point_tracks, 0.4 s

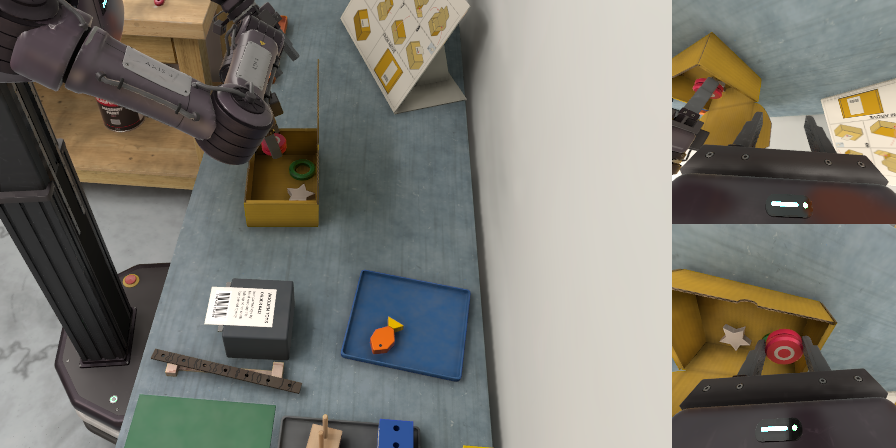R -134 -170 1365, 21 57 79, -33 -72 61, 51. L -112 -353 1420, 62 72 32, 48 -66 57, 60. Base. Camera 1020, 2 -64 -77
0: (253.9, 101.1, 1.270)
1: (275.9, 153.3, 1.343)
2: (266.8, 131.5, 1.386)
10: (247.8, 16.8, 1.382)
11: (293.3, 52.5, 1.443)
12: (274.0, 71.5, 1.397)
base: (0.000, 0.000, 0.000)

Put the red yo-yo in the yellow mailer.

0: (255.3, 122.9, 1.312)
1: (276.2, 170.4, 1.389)
2: (268.6, 151.9, 1.425)
10: (247.8, 16.8, 1.381)
11: (293.3, 52.5, 1.442)
12: (274.1, 71.5, 1.397)
